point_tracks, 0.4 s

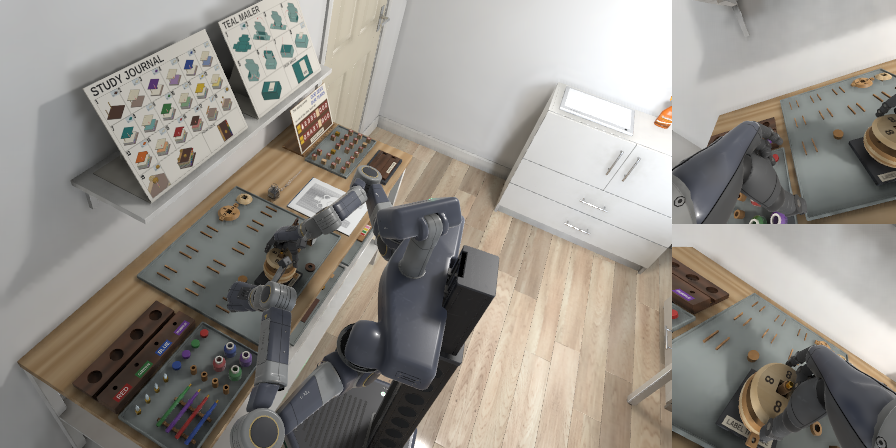R -178 107 1548, -22 76 61, -89 -42 19, 64, tips 15 -7 124, 15 100 125, 6 43 69, -10 41 61, -22 40 55. L -244 213 1333, -3 43 90, 94 33 -12, 59, tips 15 3 124, 15 -97 126, 6 -44 74, -10 -41 66, -21 -40 59. Base. Camera 1321, 15 -69 -70
0: (286.1, 227.9, 1.475)
1: (291.3, 261.5, 1.540)
2: (268.9, 250.4, 1.556)
3: (0.015, -0.007, 0.124)
4: (0.015, 0.100, 0.125)
5: (0.006, 0.043, 0.069)
6: (-0.010, 0.041, 0.061)
7: (-0.022, 0.040, 0.055)
10: (241.1, 286.0, 1.225)
11: (260.2, 304.5, 1.328)
12: (234.3, 294.6, 1.338)
13: (0.015, 0.003, 0.124)
14: (0.015, -0.097, 0.126)
15: (0.006, -0.044, 0.074)
16: (-0.010, -0.041, 0.066)
17: (-0.021, -0.040, 0.059)
base: (0.000, 0.000, 0.000)

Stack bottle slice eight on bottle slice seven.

0: (285.5, 232.1, 1.490)
1: (288.7, 264.3, 1.556)
2: (270.4, 255.3, 1.569)
3: (0.015, -0.003, 0.126)
4: (0.016, 0.095, 0.127)
7: (-0.021, 0.040, 0.056)
10: (241.1, 286.0, 1.225)
11: (260.3, 304.4, 1.328)
12: (234.3, 294.6, 1.338)
13: (0.015, 0.004, 0.125)
16: (-0.010, -0.040, 0.065)
